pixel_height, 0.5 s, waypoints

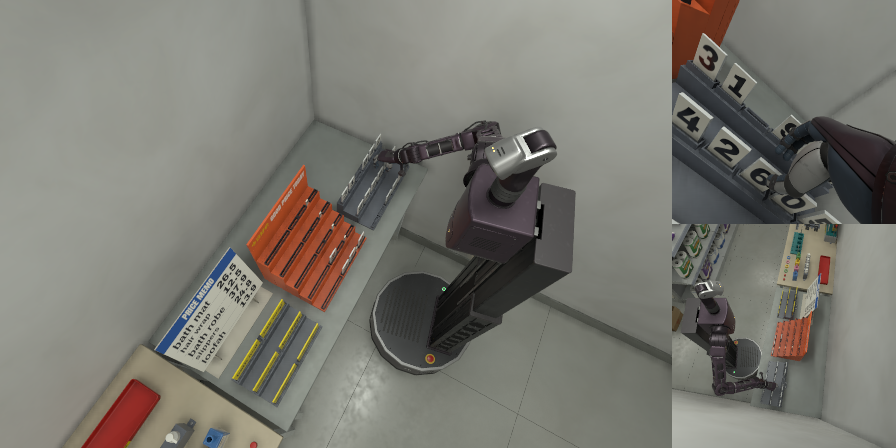R 183 1349 937, -12 99 6, -87 -14 48, 26, tips 12 20 105, 20 59 106, 5 59 106, -9 34 55, -18 33 50. Base. Camera 1483, -1 90 45, 100 1 0

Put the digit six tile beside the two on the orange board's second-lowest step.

R380170110500500500485t500509500i500491500m500491500r500500500l501500499 B500500500
